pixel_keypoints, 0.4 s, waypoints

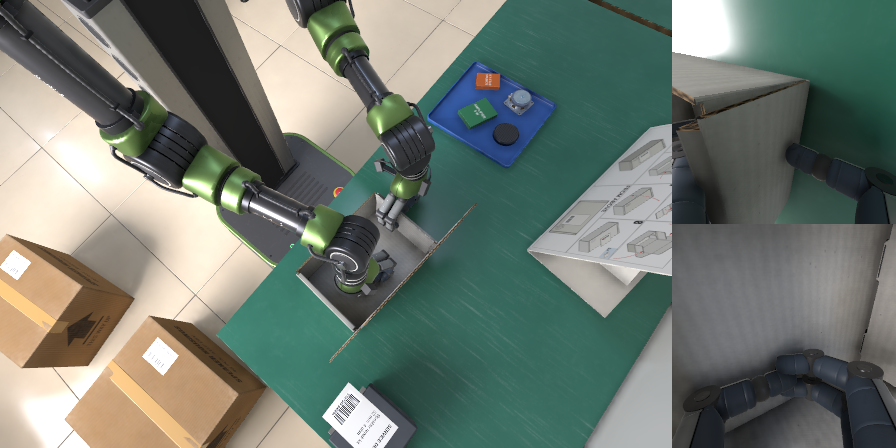R 100 113 849, 51 11 85, 59 -76 -25, 0, tips 0 1 123, 12 2 124, -12 1 127. L 132 -5 866, -17 74 65, 65 -41 64, 11, tips 0 10 123, 12 -17 130, -12 -18 131. Base. Camera 846, -11 -32 -94

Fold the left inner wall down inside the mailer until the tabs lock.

R518576509539582509547569507t500503498i500495501m500496498 L574429504563489505554499500t500507505i500499501m500501500 B500500500
